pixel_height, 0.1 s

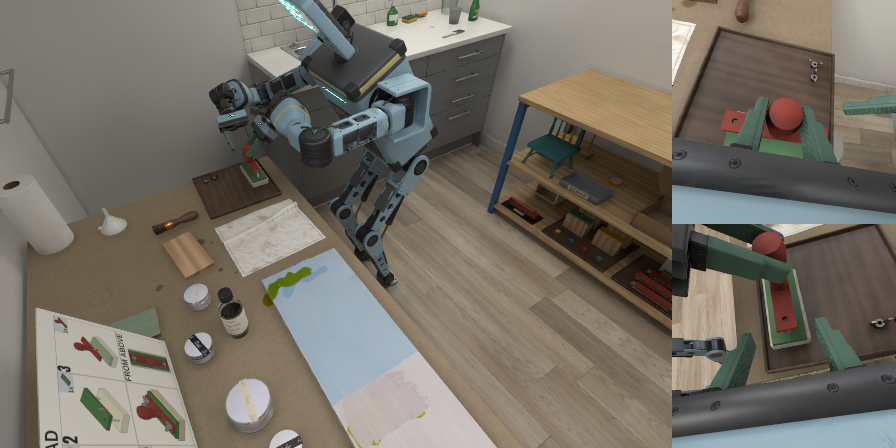R -386 744 1268, 36 64 -67, -88 0 -48, 66. L -347 724 1187, -67 64 -37, -47 1 88, 34. Base. Camera 845, -3 68 74, 100 4 0

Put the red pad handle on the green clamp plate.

R241143100500500500500 L247151117500500499466 B500500500
